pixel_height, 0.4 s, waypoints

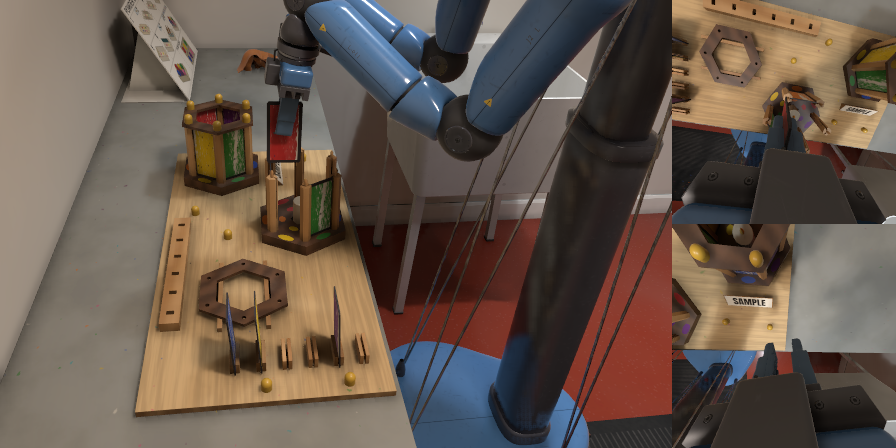R -71 504 1292, -14 99 6, -37 -11 92, 23. L -70 463 945, -17 99 0, -14 -3 99, 6. Base. Camera 726, 3 58 82, 100 -4 0

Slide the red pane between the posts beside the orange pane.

R294074222 L283101272501451499494 B500500500
